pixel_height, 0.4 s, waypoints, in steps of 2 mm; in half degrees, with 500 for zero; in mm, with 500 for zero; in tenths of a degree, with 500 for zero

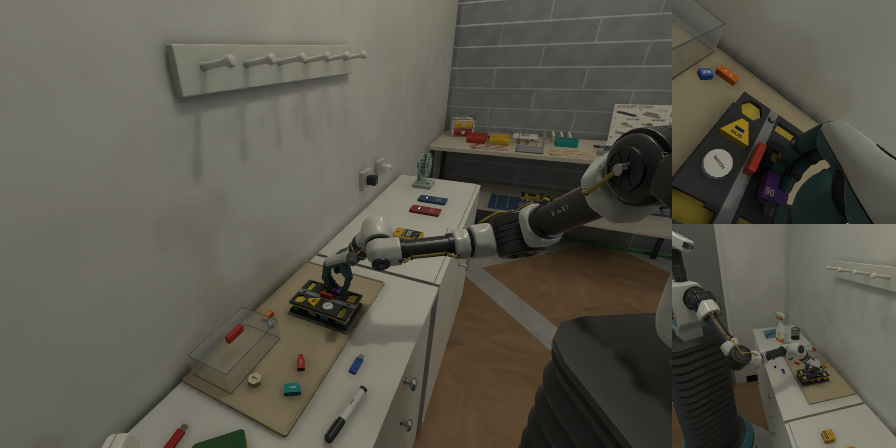R -13 595 788, -2 100 1, -87 -2 49, 18, tips 15 26 125, 24 65 125, 7 53 125, -10 43 56, -22 42 51. Base. Camera 1487, -1 45 89, 100 3 0

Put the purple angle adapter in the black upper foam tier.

R337288443500500500485t502516496i498492498m499495498r500500500l501499501 B500500500
